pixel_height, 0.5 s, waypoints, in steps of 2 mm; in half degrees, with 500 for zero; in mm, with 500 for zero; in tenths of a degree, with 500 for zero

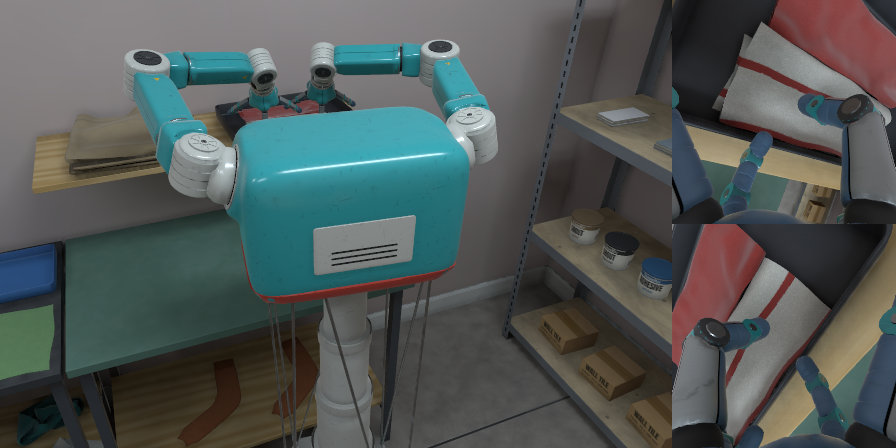R -45 621 1553, -7 81 58, 9 58 -81, 34, tips 0 -24 123, 96 0 109, 0 24 123, -96 0 109. L -197 620 1503, -6 81 58, -9 -58 81, 33, tips 0 24 123, 96 0 108, 0 -23 123, -95 0 110. Base. Camera 1858, 0 55 83, 100 0 0

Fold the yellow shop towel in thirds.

R321101631500500500510t500495500i501500500m500505500r499500499 L266107631500500500511t500505500i500500500m500494500r498500499 B500500500
